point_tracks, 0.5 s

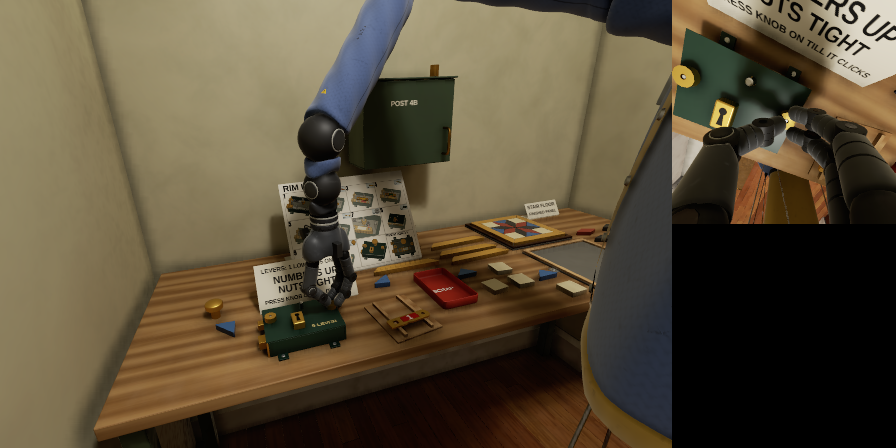R -16 171 761, 5 94 35, 79 -25 57, 1, tips 0 -9 172, 15 15 176, -15 14 176. Base. Camera 484, -5 -94 -34
0: (325.1, 249.9, 0.720)
1: (324.5, 299.3, 0.755)
2: (331.7, 295.9, 0.767)
3: (0.000, -0.009, 0.172)
4: (0.015, 0.015, 0.176)
5: (-0.015, 0.014, 0.176)
base: (0.000, 0.000, 0.000)

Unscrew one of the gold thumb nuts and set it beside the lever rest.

0: (326.7, 251.7, 0.720)
1: (329.9, 301.8, 0.752)
2: (329.3, 297.0, 0.770)
3: (0.000, 0.003, 0.166)
4: (0.015, 0.001, 0.170)
5: (-0.015, 0.002, 0.171)
